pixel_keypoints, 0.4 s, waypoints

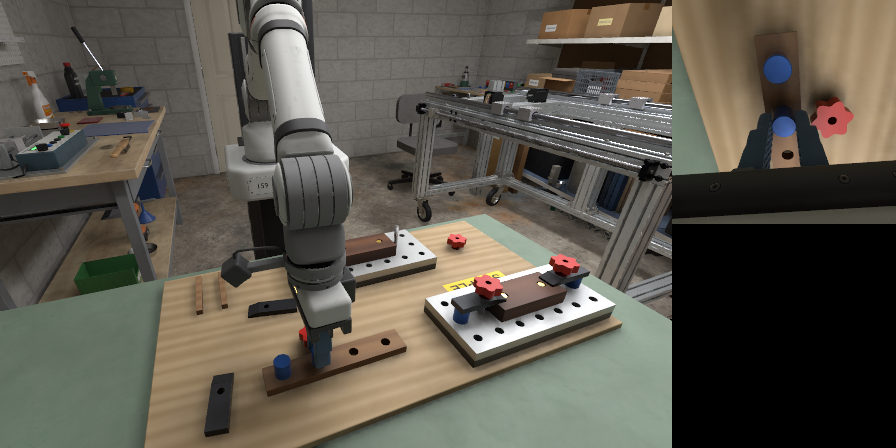R -23 165 449, 1 88 47, -35 -44 83, 21. Base. Camera 404, -1 -88 -47

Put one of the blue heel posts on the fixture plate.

R486514476491642498486626462 B500500500
